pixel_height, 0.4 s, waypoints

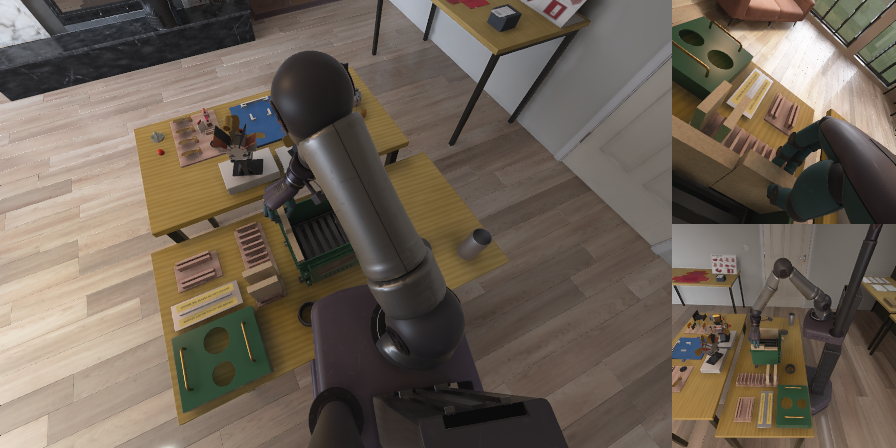R -156 735 415, -2 100 -1, -92 -2 -39, 14, tips 16 33 124, 24 61 126, 6 62 125, -10 43 56, -22 42 51. Base. Camera 982, 0 88 47, 100 0 0

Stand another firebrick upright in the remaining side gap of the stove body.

R283219222500500500486t503520493i498488496m499490495r500500500l500500500 B500501500
